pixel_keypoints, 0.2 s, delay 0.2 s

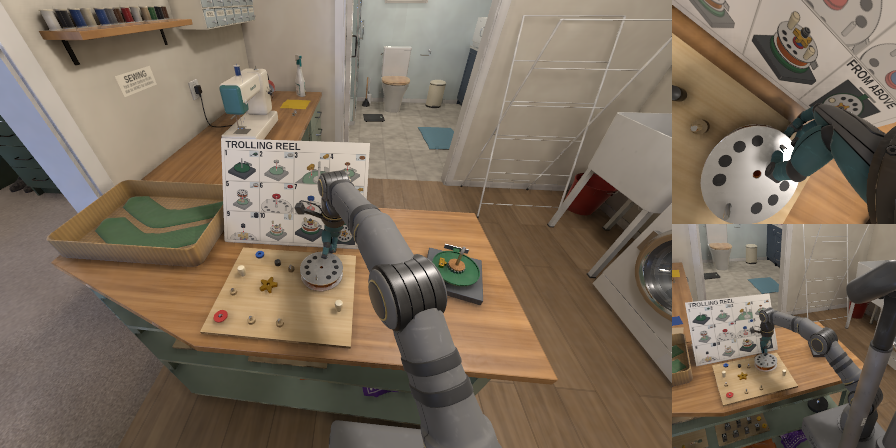R -25 94 721, -16 99 5, 20 -1 98, 13, tips 14 21 91, 14 57 91, 5 37 63. Base. Camera 567, 0 -76 -64

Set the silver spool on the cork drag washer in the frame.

R497485500488552506491549495t500499500i501492500m500501499 B500500500
